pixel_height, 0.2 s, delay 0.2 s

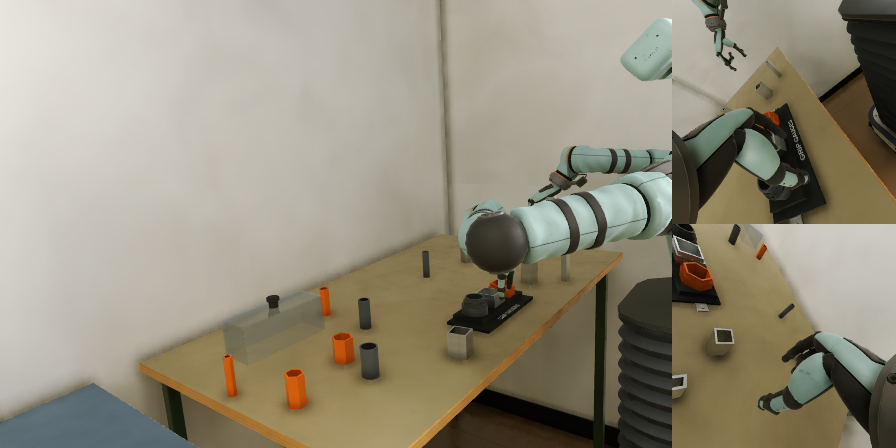R 564 358 1498, 0 100 0, -97 0 25, 37, tips 12 5 105, 13 73 105, 5 36 62. L 345 415 1127, 0 100 0, -50 0 -86, 35, tips 12 -6 105, 13 -72 105, 5 -37 63. Base. Camera 507, -2 20 98, 100 8 0

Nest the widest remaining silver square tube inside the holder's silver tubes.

R540222148500500500501t500500500i500501500m500500500 L475300091500504500501t500500500i500500500m500500500 B500500500
